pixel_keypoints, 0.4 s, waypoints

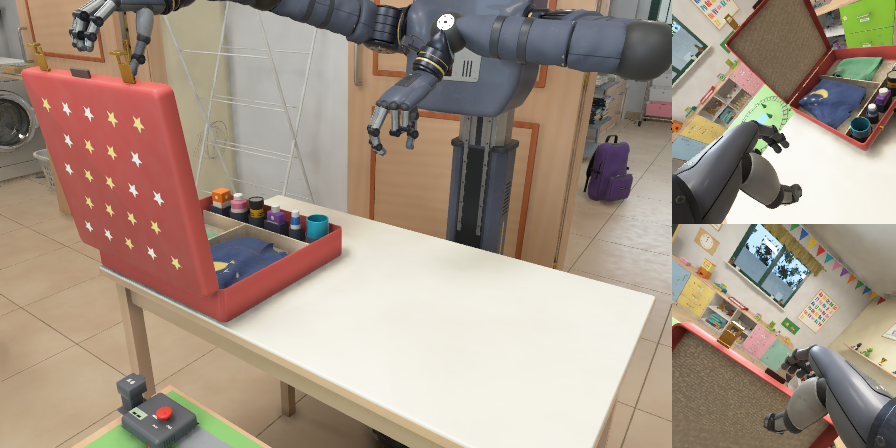R -362 -272 883, -29 96 -3, -52 -19 -83, 70, tips 15 4 125, 21 89 126, 4 90 126, -13 90 121, -27 89 109. L 110 -147 1019, 0 92 38, 85 -21 49, 55, tips 15 -12 125, 24 -81 125, 6 -82 125, -10 -41 66, -22 -39 59. Base. Camera 533, 0 -92 -38

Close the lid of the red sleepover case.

R280161477282285480228247473t500500500i501500500m500500500r500500500l499503499 L560282500572377499542385501t500500500i500500500m500501500r500500500l501500499 B500500500
